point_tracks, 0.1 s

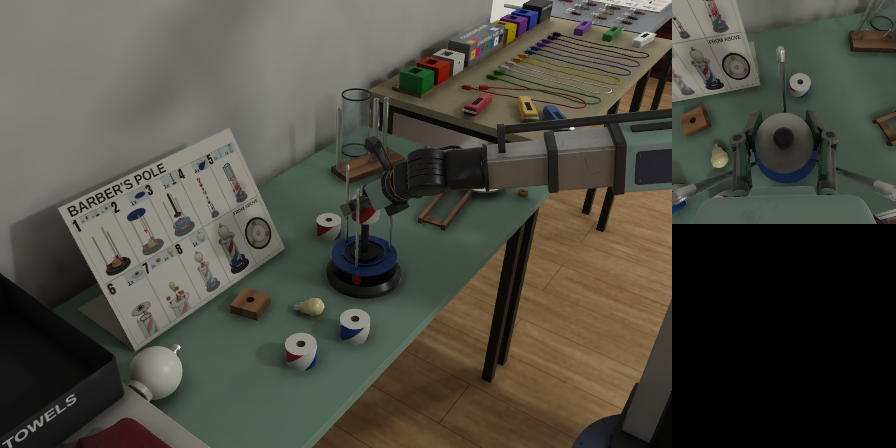R 47 -42 1339, -50 21 84, 75 -37 54, 55. Base. Camera 893, 0 -83 -56
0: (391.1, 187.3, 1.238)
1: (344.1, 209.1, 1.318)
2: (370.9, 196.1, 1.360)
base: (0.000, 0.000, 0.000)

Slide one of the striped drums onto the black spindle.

0: (390.0, 209.5, 1.267)
1: (345.5, 229.0, 1.349)
2: (369.0, 217.0, 1.386)
